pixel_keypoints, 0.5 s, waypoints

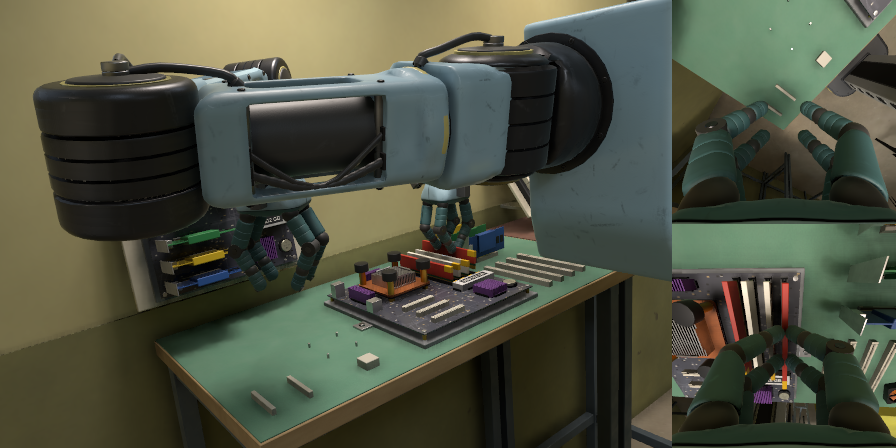R 205 36 1011, 7 98 19, 82 -16 55, 0, tips 19 -6 130, 19 9 130, -19 8 130, -19 -7 130. L -64 62 668, 11 97 22, 95 -4 -31, 33, tips 19 24 131, 19 -24 131, -19 -24 131, -19 24 131. Base. Camera 350, -11 -97 -22

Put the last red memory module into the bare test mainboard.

R607446504604543503614539506t500531476i500456457m500456457r500544457 L435428500468572500428573500t501500500i500500500m500500500r500500500 B500500500
